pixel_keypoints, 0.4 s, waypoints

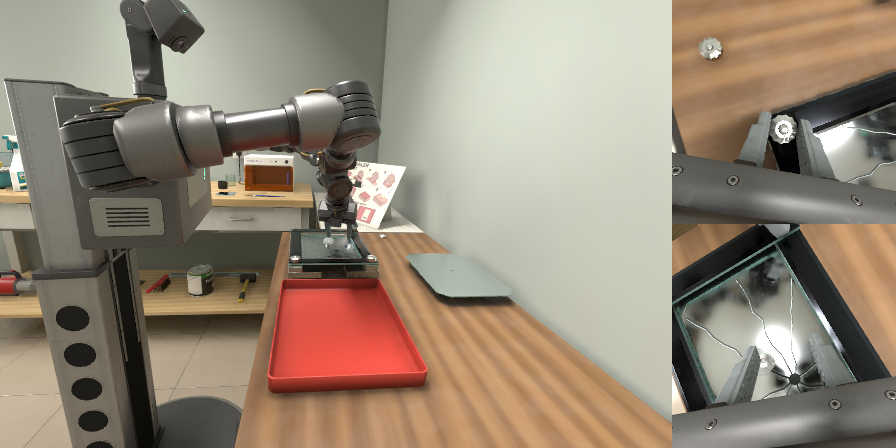R 9 32 1002, 4 70 71, 98 10 -15, 54. L 63 8 1165, 42 91 2, -42 22 -88, 29. Base. Camera 366, 4 -97 -26

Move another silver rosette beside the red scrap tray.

R500477506489517504514520503 L502455500515500511517498489 B500500500
